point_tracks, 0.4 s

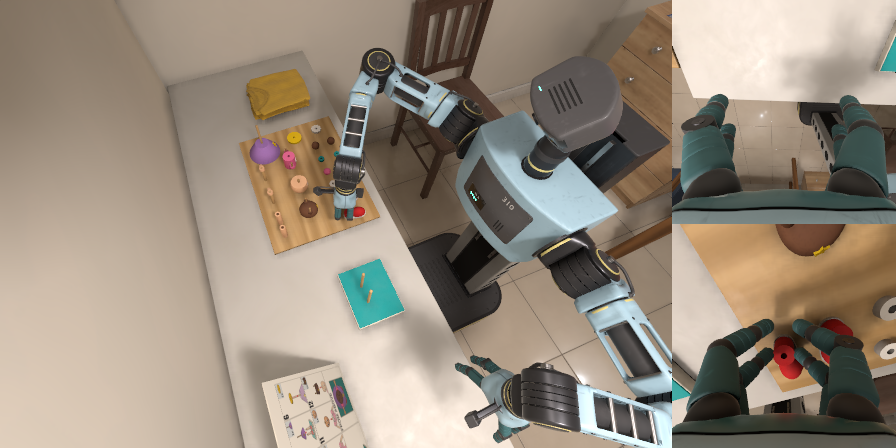R 22 -41 1041, -4 46 89, 0 -89 46, 18, tips 19 -18 131, 19 17 130, -19 19 131, -19 -20 131. L 297 341 644, 2 46 89, -39 -82 43, 112, tips 19 66 131, 19 -66 131, -19 -66 131, -19 66 131. Base. Camera 945, -2 -46 -89
0: (344.2, 189.3, 0.934)
1: (342.0, 215.3, 1.032)
2: (341.8, 204.9, 1.050)
3: (0.019, -0.018, 0.131)
4: (0.019, 0.017, 0.130)
5: (-0.019, 0.019, 0.131)
6: (-0.019, -0.020, 0.131)
10: (513.9, 396.7, 0.537)
11: (466.8, 362.5, 0.672)
12: (506.0, 432.2, 0.616)
13: (0.019, 0.066, 0.131)
14: (0.019, -0.066, 0.131)
15: (-0.019, -0.066, 0.131)
16: (-0.019, 0.066, 0.131)
base: (0.000, 0.000, 0.000)

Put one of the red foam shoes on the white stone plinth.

0: (344.3, 186.6, 0.922)
1: (342.1, 213.5, 1.019)
2: (341.9, 202.3, 1.038)
4: (0.019, 0.019, 0.131)
5: (-0.019, 0.016, 0.131)
6: (-0.019, -0.017, 0.131)
10: (513.8, 396.7, 0.538)
11: (466.7, 362.5, 0.672)
12: (506.0, 432.2, 0.616)
